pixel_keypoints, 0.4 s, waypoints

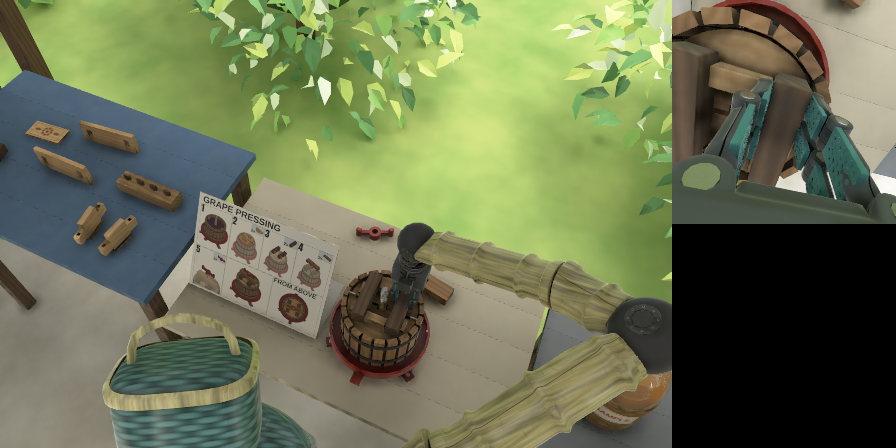R 173 175 1402, -1 59 81, 91 34 -24, 32. Base. Camera 2207, 0 -59 -81

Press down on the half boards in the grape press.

R574566499561599499576609500 B501500500
